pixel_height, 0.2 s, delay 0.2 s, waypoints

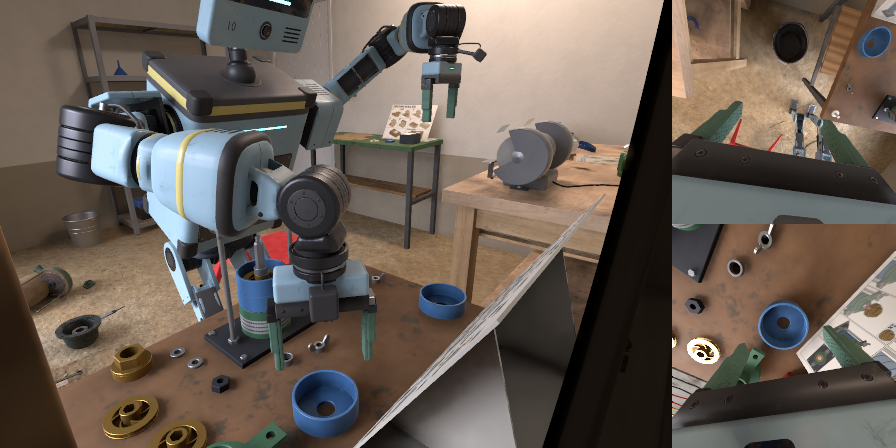R -24 326 406, 1 100 -1, 99 -1 14, 104. L 256 73 978, 0 100 0, -68 0 -73, 110. Base. Camera 422, -1 34 94, 100 2 0

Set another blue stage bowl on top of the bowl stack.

R326373065499501499500 L438114349 B499500500
